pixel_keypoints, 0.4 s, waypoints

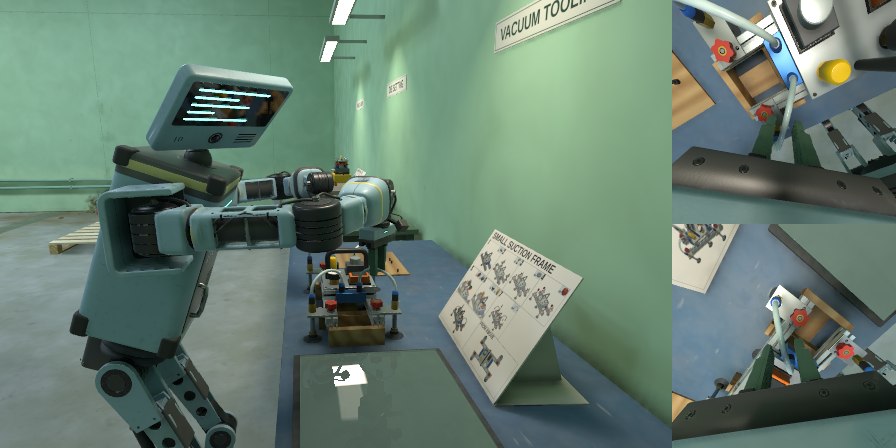R 111 122 1150, 1 98 20, -60 17 -78, 29. L -45 72 1409, 2 98 20, -61 17 -78, 24. Base. Camera 529, -1 -98 -20

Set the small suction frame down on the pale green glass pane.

R540497498546558501534566496 L484475500480531497490526503 B500500500
